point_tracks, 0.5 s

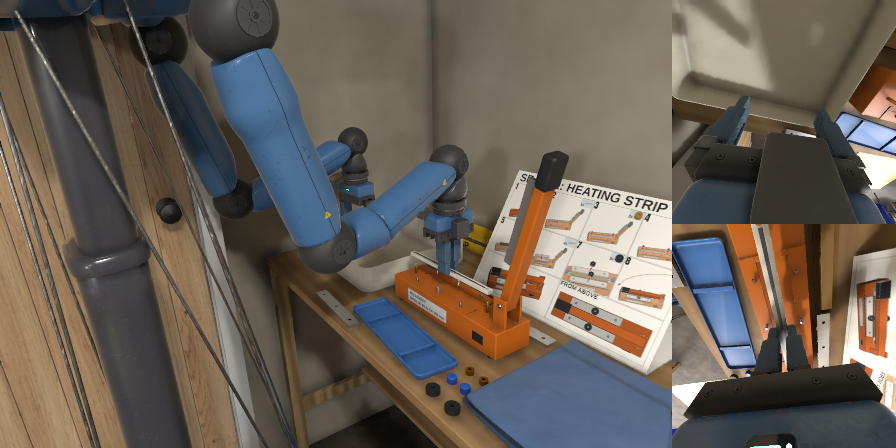R 239 90 1012, 8 94 34, 87 -23 43, 13. L 59 8 1247, 8 94 34, 53 25 -81, 94. Base. Camera 1347, -8 -94 -34
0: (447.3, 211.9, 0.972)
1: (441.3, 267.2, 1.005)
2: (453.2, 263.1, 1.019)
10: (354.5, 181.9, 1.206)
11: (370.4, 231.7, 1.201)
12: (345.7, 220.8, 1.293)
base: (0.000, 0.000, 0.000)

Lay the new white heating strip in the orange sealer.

0: (447.6, 216.5, 0.976)
1: (443.9, 270.6, 1.012)
2: (451.2, 268.1, 1.021)
10: (354.6, 181.9, 1.207)
11: (370.5, 231.7, 1.201)
12: (345.8, 220.8, 1.293)
